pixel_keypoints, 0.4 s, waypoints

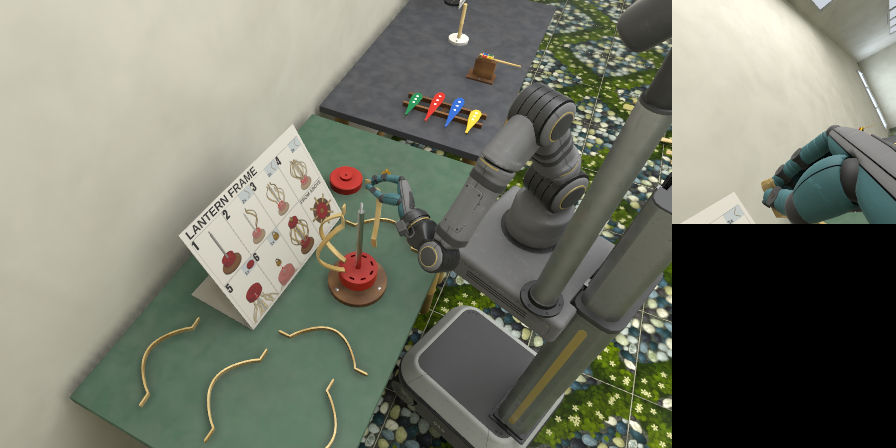R 74 -84 1063, -86 -25 44, 39 -89 25, 0, tips 14 35 103, 16 46 105, 4 42 105. Base. Camera 1066, 0 -64 -77

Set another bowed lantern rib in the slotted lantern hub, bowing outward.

R587479492533455488537443489t500527484i500484493m500488492 B500500500
